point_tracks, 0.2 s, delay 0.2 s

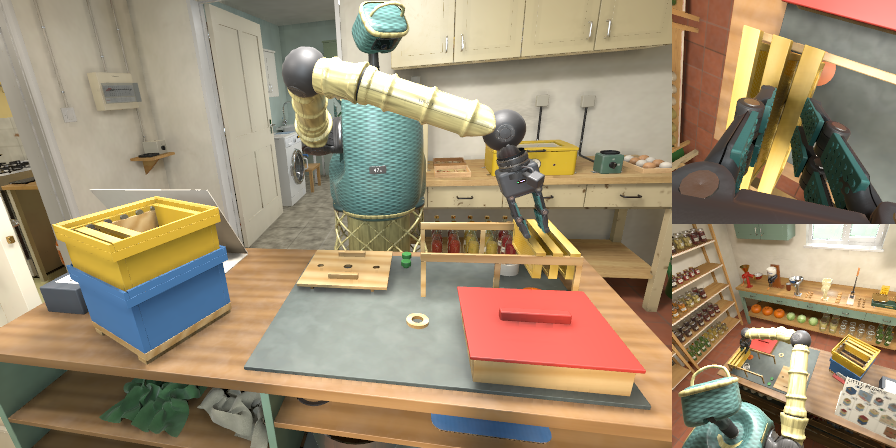R 453 2 853, 40 88 24, -89 32 32, 28. Base. Camera 497, -7 -94 -34
0: (516.9, 176.3, 0.824)
1: (542.6, 220.6, 0.845)
2: (520.7, 227.1, 0.860)
base: (0.000, 0.000, 0.000)

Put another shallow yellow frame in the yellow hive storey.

0: (515.9, 187.5, 0.833)
1: (541.4, 231.0, 0.855)
2: (519.7, 237.3, 0.870)
